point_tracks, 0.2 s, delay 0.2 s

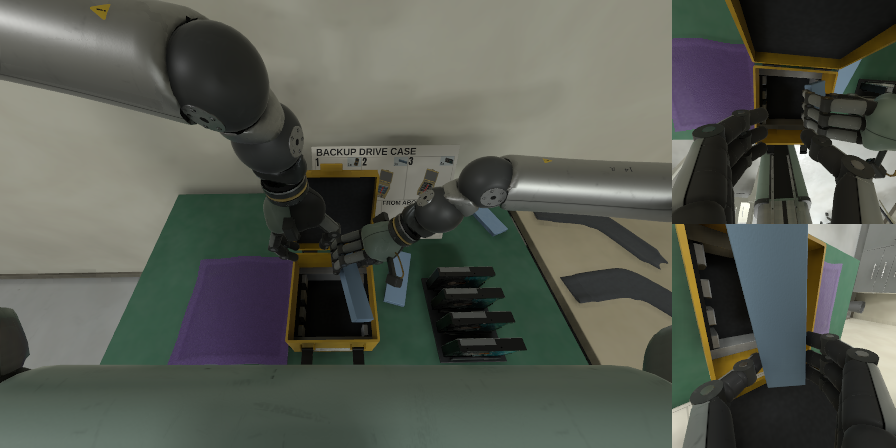R 27 86 552, -62 47 63, -78 -24 -58, 44, tips 0 -32 144, 23 30 146, 0 30 146, -23 30 146. L -52 37 458, 10 56 82, 100 -6 -8, 37, tips 0 29 145, 23 -27 146, 0 -27 147, -23 -27 146. Base. Head 0 55. Camera 1503, 0 -57 -82
0: (386.7, 238.2, 0.477)
1: (357.0, 263.0, 0.571)
2: (336.0, 258.9, 0.534)
3: (0.000, -0.032, 0.144)
4: (0.023, 0.030, 0.146)
5: (0.000, 0.030, 0.146)
6: (-0.023, 0.030, 0.146)
10: (292.0, 202.2, 0.360)
11: (322.6, 241.9, 0.456)
12: (292.5, 243.5, 0.461)
13: (0.000, 0.029, 0.145)
14: (0.023, -0.027, 0.146)
15: (0.000, -0.027, 0.147)
16: (-0.023, -0.027, 0.146)
base: (0.000, 0.000, 0.000)
head: (0.001, 0.960)

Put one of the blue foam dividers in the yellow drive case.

0: (408.6, 244.9, 0.497)
1: (357.8, 256.4, 0.564)
2: (349.8, 248.3, 0.528)
3: (0.000, -0.023, 0.143)
4: (0.023, 0.025, 0.146)
5: (0.000, 0.024, 0.145)
6: (-0.023, 0.023, 0.145)
10: (322.6, 212.6, 0.344)
11: (348.0, 251.6, 0.440)
12: (316.2, 253.2, 0.445)
